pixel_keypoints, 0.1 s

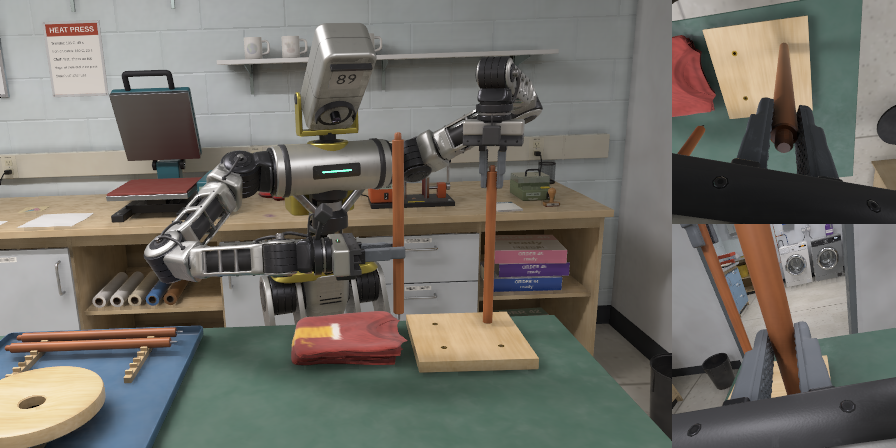R 110 48 1091, 99 -6 10, 11 24 -96, 19. L 308 -84 1196, 3 97 25, 94 6 -34, 19. Base. Camera 553, -3 -97 -25

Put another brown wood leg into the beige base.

R494544500558535492561540508 L656346500658438500650436501
